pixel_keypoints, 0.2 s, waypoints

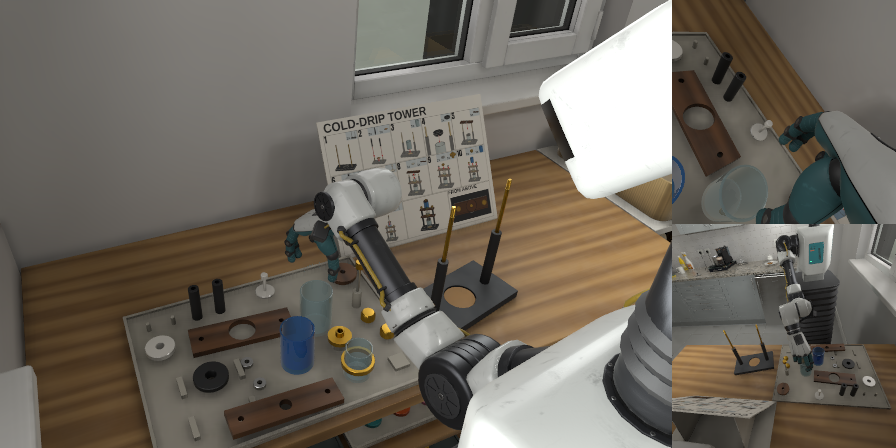R -41 73 1054, -4 80 60, -77 -41 49, 74, tips 15 2 124, 24 91 126, 7 91 125, -10 40 66, -22 39 60. Base. Camera 825, 4 -80 -60

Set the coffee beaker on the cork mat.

R478491504498589502457552505t500500500i500501500m500500500r500500500l500499499 B500500500
